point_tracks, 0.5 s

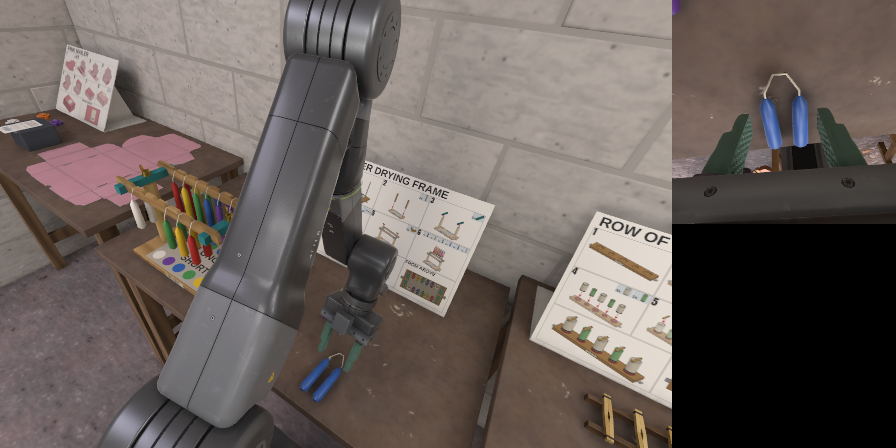R 0 270 647, -32 91 27, 79 42 -45, 56. Base. Camera 649, 8 -79 -61
0: (354.7, 305.1, 0.614)
1: (320.7, 342.9, 0.664)
2: (349.7, 365.1, 0.630)
base: (0.000, 0.000, 0.000)

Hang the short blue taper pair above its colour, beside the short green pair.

0: (351.6, 315.1, 0.627)
1: (318.4, 351.4, 0.677)
2: (346.8, 373.6, 0.643)
